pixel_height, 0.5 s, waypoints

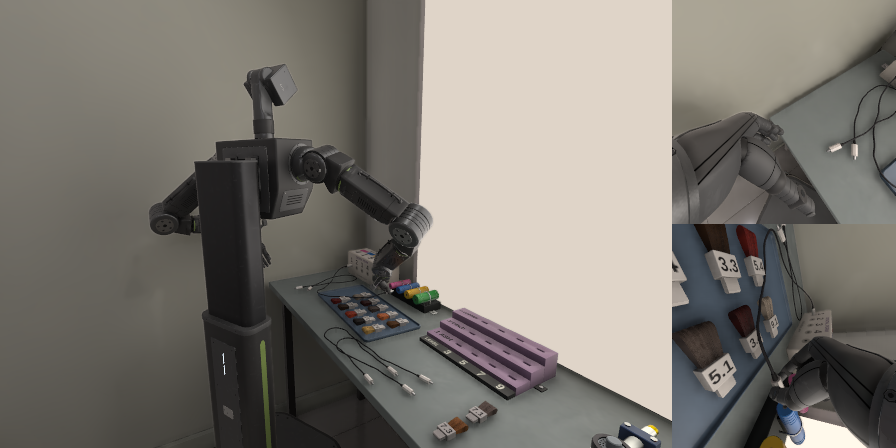R 191 516 1252, 51 82 26, -46 0 89, 3, tips 13 28 104, 13 50 106, 5 37 55, -9 36 49, -18 35 44. L -298 434 1409, 59 76 -29, 22 -50 -84, 81, tips 13 10 103, 18 -89 104, 3 -90 105, -11 -90 102, -24 -88 86. Base. Camera 574, 0 19 98, 100 2 0

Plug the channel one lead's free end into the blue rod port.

R390289056498494504497t500506498i501493498m500500500r500500500l500500500 L268260140
